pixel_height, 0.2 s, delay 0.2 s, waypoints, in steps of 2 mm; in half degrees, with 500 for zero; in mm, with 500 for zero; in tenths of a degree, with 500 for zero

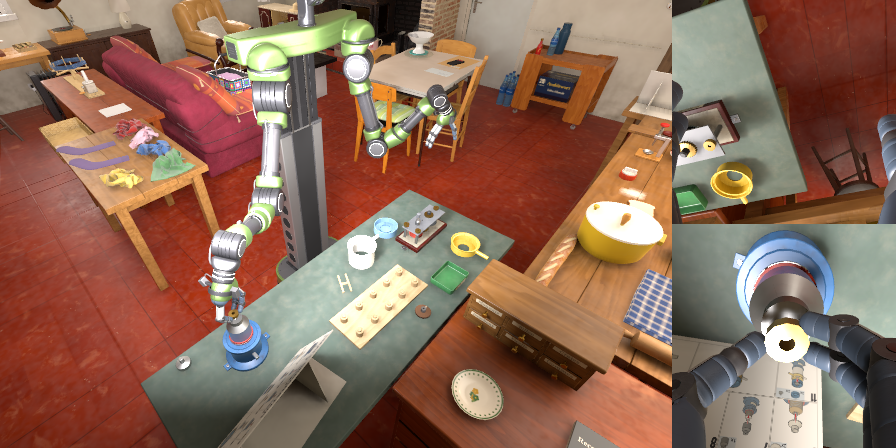R -337 887 614, -1 100 1, 34 0 94, 22, tips 0 -19 145, 12 19 147, -12 20 146. L 477 808 1498, 0 100 0, 92 0 40, 126, tips 0 75 145, 12 -74 147, -12 -74 147. Base. Camera 1875, -2 66 75, 100 3 0

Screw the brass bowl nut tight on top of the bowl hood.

R232313492500501499486t500505499i500496499m500496499 L441140534 B500499500
